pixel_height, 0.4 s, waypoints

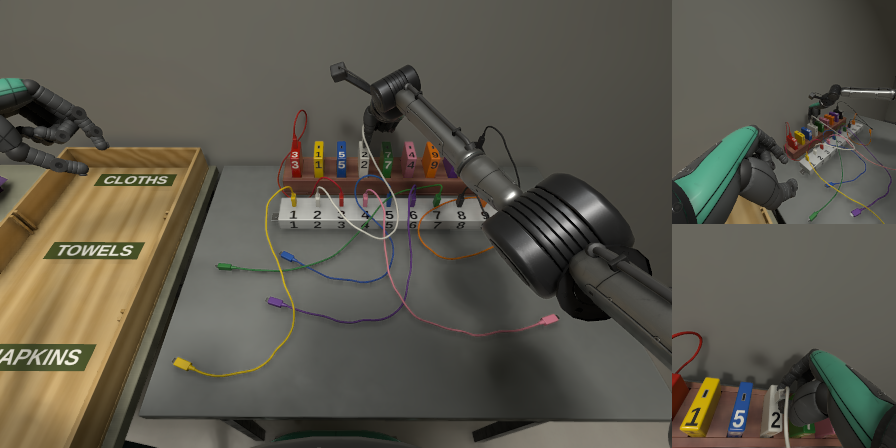R 68 445 624, -26 96 10, 33 -1 94, 0, tips 6 37 123, 17 56 125, 7 45 63, -10 43 56, -22 42 51. L -312 254 324, 57 82 3, -33 26 -91, 13, tips 15 -27 124, 15 -67 126, 6 -44 74, -10 -40 66, -22 -39 60. Base. Head 0 48. Camera 580, 0 77 64, 100 0 0

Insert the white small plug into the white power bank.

R365134143502502501501t511529488i504473487m500500500r500500500l500500500 L087152325500500500499t501500500i500500500m500501500r500500499l500500499 B500500500 E499499
